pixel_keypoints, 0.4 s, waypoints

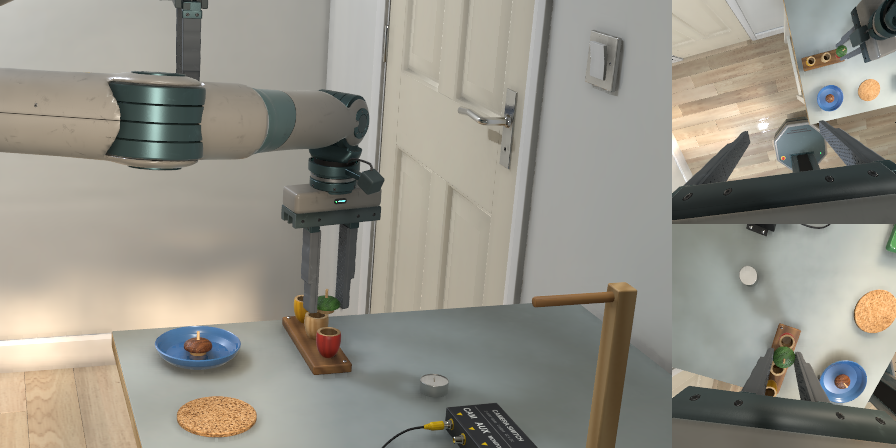R -13 106 1560, -6 95 31, -89 9 -44, 38. L -221 -210 1668, -5 95 31, 19 31 -93, 128. Camera 673, 5 -95 -31

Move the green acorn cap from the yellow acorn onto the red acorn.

R498514491509634490478641493 L353167500
